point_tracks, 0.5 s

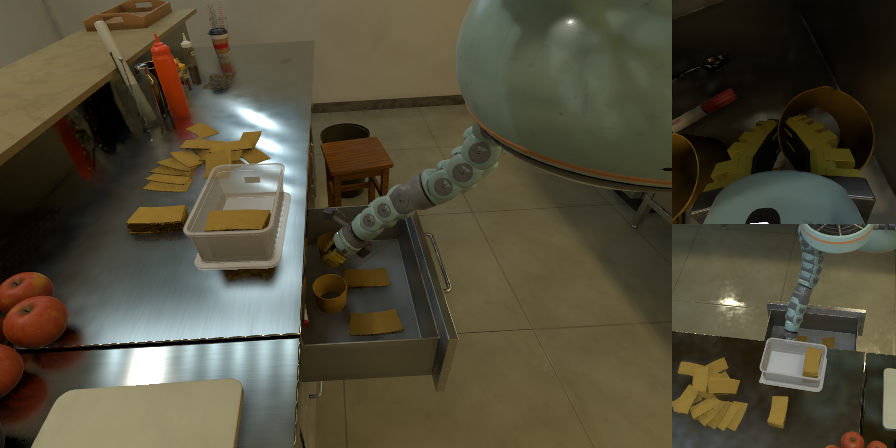R -17 85 979, -60 54 59, 17 -64 75, 1. Camera 725, -5 -77 -63
0: (358.1, 231.3, 0.908)
1: (327.9, 258.4, 0.971)
2: (329.4, 252.7, 0.987)

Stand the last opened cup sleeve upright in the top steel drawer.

0: (358.0, 231.6, 0.909)
1: (326.8, 262.8, 0.960)
2: (330.4, 249.2, 0.999)
